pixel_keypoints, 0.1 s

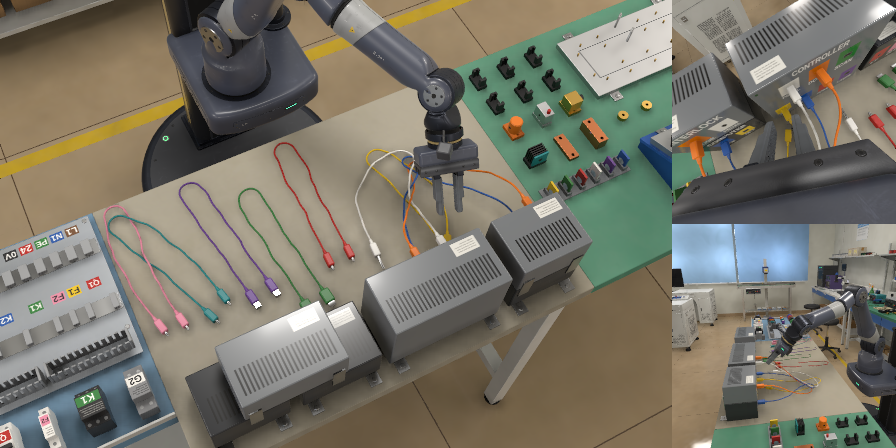R 214 -33 1568, 12 92 38, -98 17 -12, 25. Base. Camera 1503, 2 -48 -88

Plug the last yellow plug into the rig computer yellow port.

R616393524627481521601483523 B500500500
